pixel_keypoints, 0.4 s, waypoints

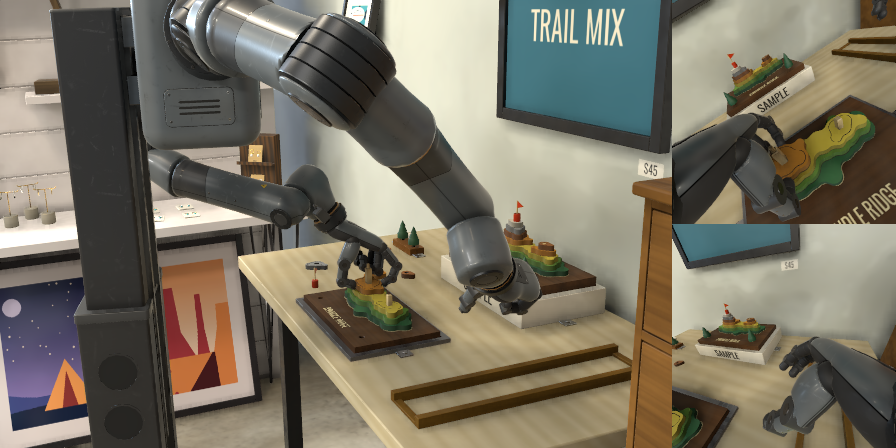R 236 118 1206, -21 55 81, 94 -12 33, 64, tips 17 6 124, 27 87 125, 6 87 125, -13 41 66. L 61 119 1487, 6 99 11, -96 9 -26, 28, tips 17 -16 108, 27 -77 109, 6 -45 64, -14 -42 57. Base. Camera 566, -3 -96 -27

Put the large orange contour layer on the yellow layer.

R684554500630620500675607499t500500500i500500500m500500500r500500500 L528494499517591498545586499t500506505i500496506m500501504r500501503 B500500500
